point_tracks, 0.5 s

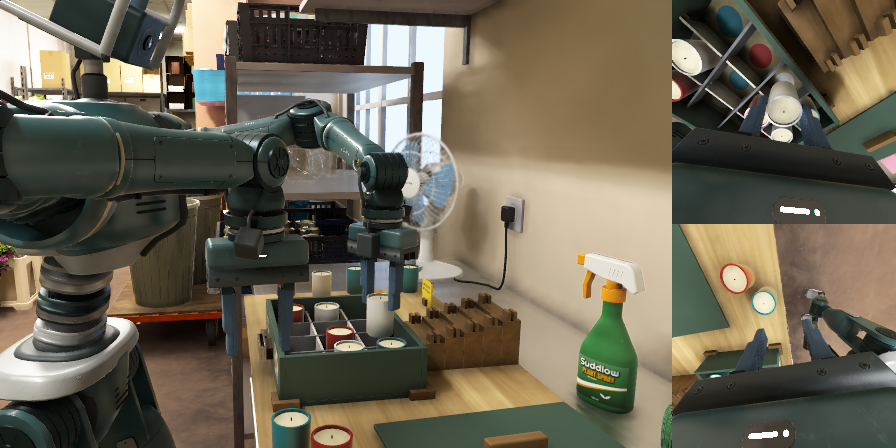R -90 136 662, -1 99 16, -96 4 -27, 50. L 74 123 937, -1 99 16, 71 12 -69, 45. Base. Camera 407, 1 -99 -16
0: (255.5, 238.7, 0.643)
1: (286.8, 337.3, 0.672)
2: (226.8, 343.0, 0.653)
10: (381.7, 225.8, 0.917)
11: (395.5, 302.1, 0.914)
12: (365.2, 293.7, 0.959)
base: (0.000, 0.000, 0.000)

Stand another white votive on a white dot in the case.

0: (255.5, 238.9, 0.643)
1: (286.9, 337.4, 0.672)
2: (226.8, 343.2, 0.653)
10: (381.9, 244.4, 0.923)
11: (394.0, 319.8, 0.922)
12: (367.0, 311.6, 0.963)
